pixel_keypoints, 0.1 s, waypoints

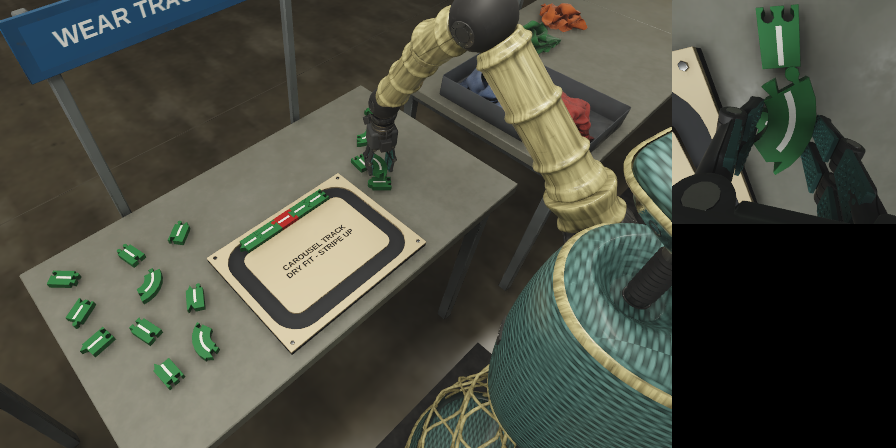R 132 -183 1455, 0 63 78, 97 -18 14, 51. Base. Camera 1090, 0 -63 -78

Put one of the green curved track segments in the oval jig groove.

R523379481514433475527416489 B500500499
